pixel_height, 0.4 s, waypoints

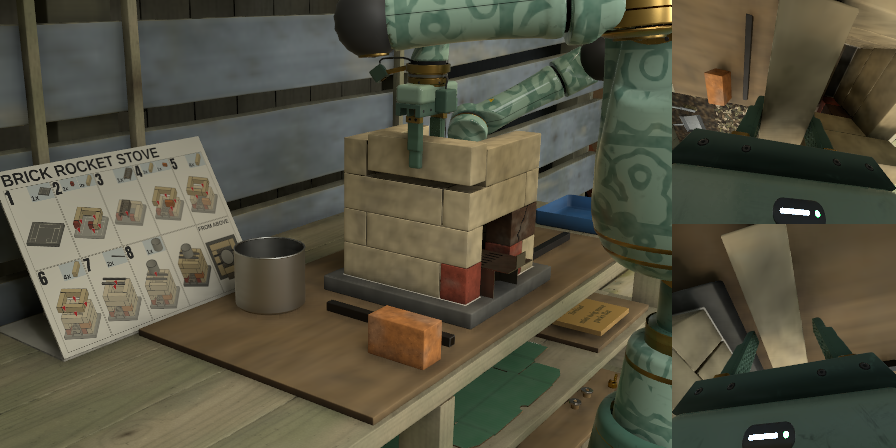R 264 469 1634, 0 100 0, 61 1 79, 76. L 146 261 1316, 0 100 0, 63 0 78, 49. Base. Camera 528, 0 27 96, 100 0 0

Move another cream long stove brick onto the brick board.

R475170181500462500500 L402156283500538500490 B500500500
